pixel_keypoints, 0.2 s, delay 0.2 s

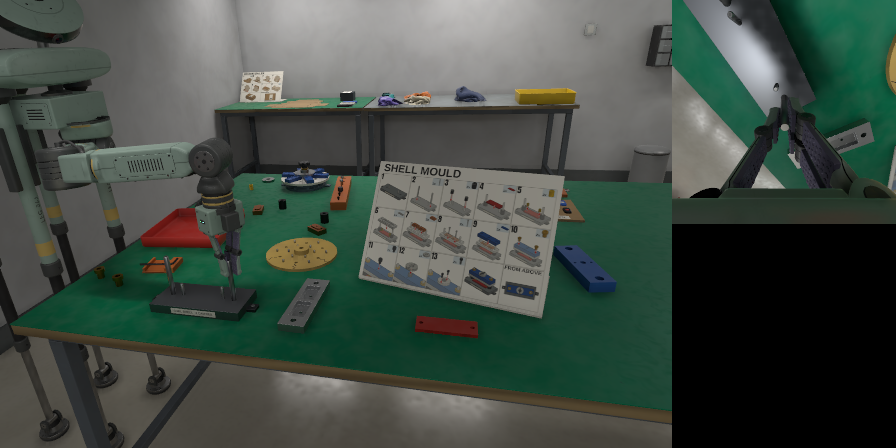R -236 94 973, 5 92 38, 69 -30 65, 9. Base. Camera 552, -5 -92 -38

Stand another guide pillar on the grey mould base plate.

R385488501384569496401558505 B500500500
